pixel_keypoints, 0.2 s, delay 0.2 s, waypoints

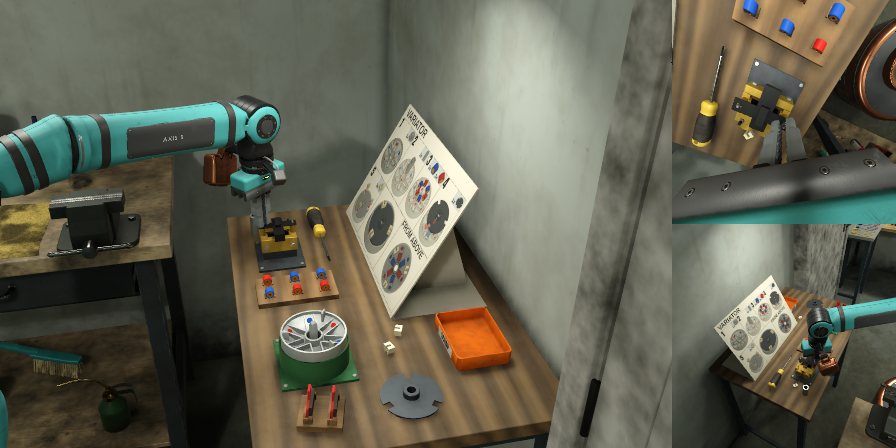R -156 -9 1456, 2 86 51, -66 40 -64, 8. Camera 826, -2 -86 -51

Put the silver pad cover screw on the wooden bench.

R421409496428483496423489497
